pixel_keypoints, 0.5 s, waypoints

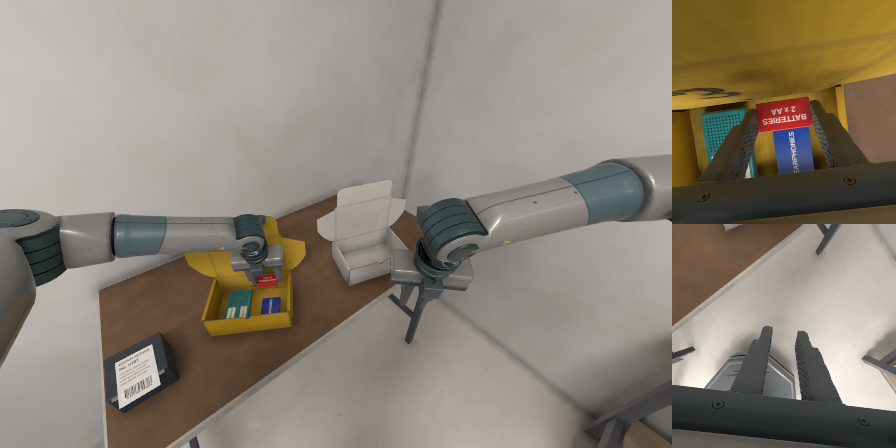R 167 165 565, 4 60 80, 99 8 -11, 28. L -211 169 799, -4 57 82, 99 -8 11, 61. Base. Camera 704, 0 -79 -61

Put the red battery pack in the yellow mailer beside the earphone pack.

R588575499 L427577551445597544422602547 B500500500
